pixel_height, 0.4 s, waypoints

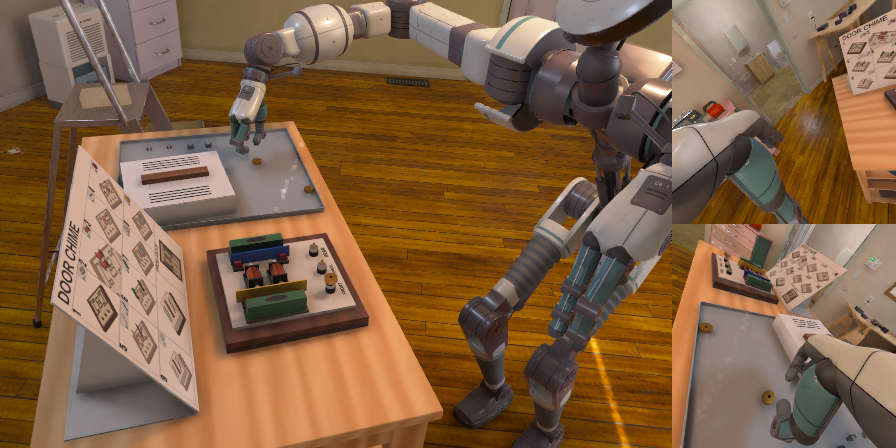R -190 686 1311, 1 100 -1, -42 -1 -91, 18, tips 24 31 133, 25 85 135, 9 54 93. L 324 437 494, -1 100 0, 72 0 70, 119, tips 22 14 152, 30 -130 154, 6 -130 154. Base. Camera 732, 3 57 82, 100 -5 0

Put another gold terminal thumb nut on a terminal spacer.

R249150038501500500501t500499500i499501500m500500500 L594299294500500500500 B500500500
